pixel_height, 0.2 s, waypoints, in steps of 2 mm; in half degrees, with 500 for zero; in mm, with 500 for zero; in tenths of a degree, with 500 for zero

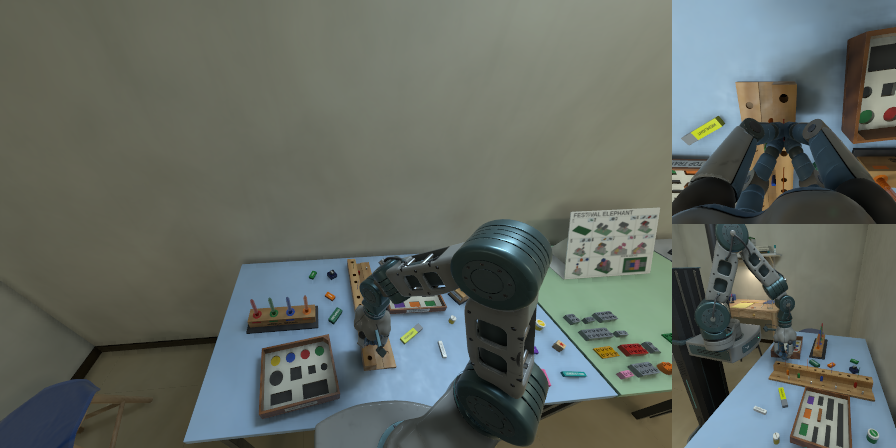R 104 720 339, 0 100 0, -76 0 65, 0, tips 0 -8 157, 8 0 158, 0 8 159, -8 0 159. Base. Camera 1570, 0 61 79, 100 0 0

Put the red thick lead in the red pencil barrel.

R368336429t500510494i483500489m500482489r519500489 B500500500
